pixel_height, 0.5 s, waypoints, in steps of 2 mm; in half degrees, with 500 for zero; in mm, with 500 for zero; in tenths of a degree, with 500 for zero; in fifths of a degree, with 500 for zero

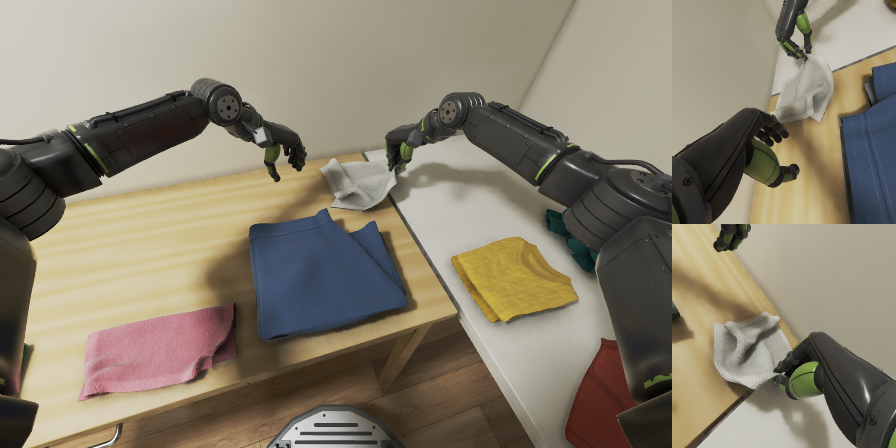R 151 442 580, -2 100 6, -65 -6 76, 0, tips 16 35 125, 22 50 126, 2 49 126, -13 47 122, -28 49 109. L -114 409 521, -1 100 3, -73 1 -68, 44, tips 15 -17 124, 21 -76 125, 4 -77 126, -12 -77 122, -28 -78 109. Base. Head 0 49. Camera 1345, 0 75 66, 100 0 0

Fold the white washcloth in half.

R411164453502491500500t504540480i496479489m503490494r500500500l500500500 L286170468500500500501t500501500i500500500m500500500r500500500l500500500 B500500500 E500500
